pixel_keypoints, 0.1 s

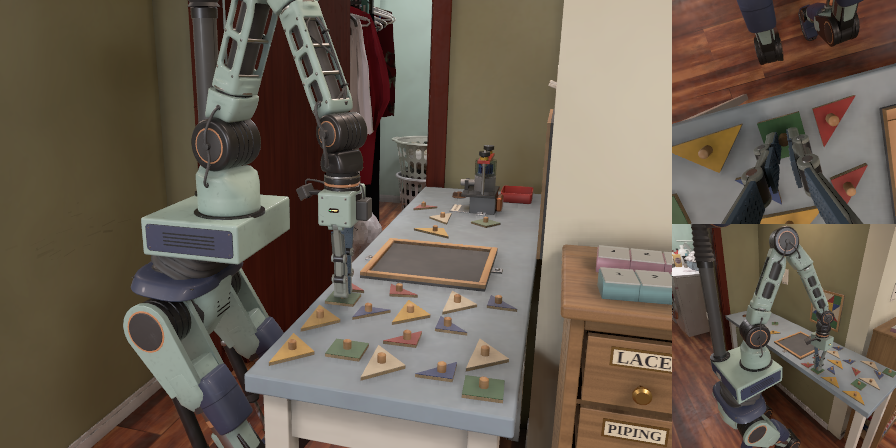R 13 111 1212, 1 96 27, 32 -26 91, 11. Base. Camera 461, 0 -96 -27

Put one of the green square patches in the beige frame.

R505484497504581502509575493
